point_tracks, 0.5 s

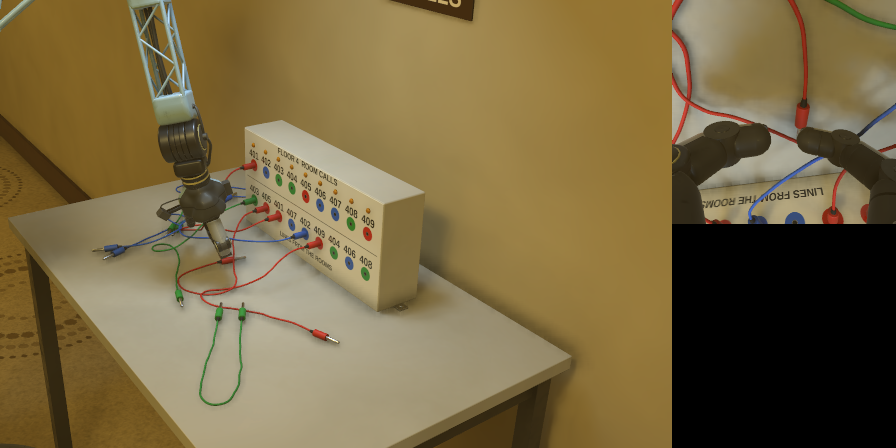R -259 52 1799, 19 80 57, -41 -46 79, 20, tips 0 -23 158, 30 125 156, 0 21 160, -30 123 159. Base. Camera 888, 3 -90 -43
0: (203.8, 202.6, 1.731)
1: (221.8, 250.8, 1.783)
2: (216.4, 242.1, 1.815)
3: (0.000, -0.023, 0.158)
4: (0.030, 0.125, 0.156)
5: (0.000, 0.021, 0.160)
6: (-0.030, 0.123, 0.159)
base: (0.000, 0.000, 0.000)

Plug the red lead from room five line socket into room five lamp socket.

0: (202.2, 218.9, 1.779)
1: (219.8, 265.5, 1.831)
2: (214.8, 256.7, 1.863)
6: (-0.030, 0.125, 0.157)
